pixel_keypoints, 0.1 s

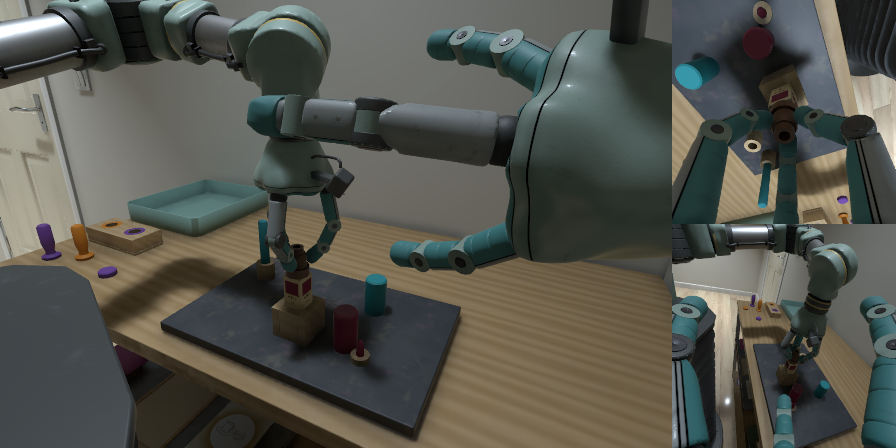R 32 -48 229, -67 -21 72, 73 1 68, 142, tips 0 -82 147, 71 41 147, -71 41 147. L -50 39 490, 0 93 36, -38 33 -86, 22, tips 0 20 146, 13 -13 147, -18 -5 147. Camera 350, 1 -93 -36

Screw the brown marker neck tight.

R790406499439339500619405500 L457388487452539483469518493t500503499i503499499m498497499
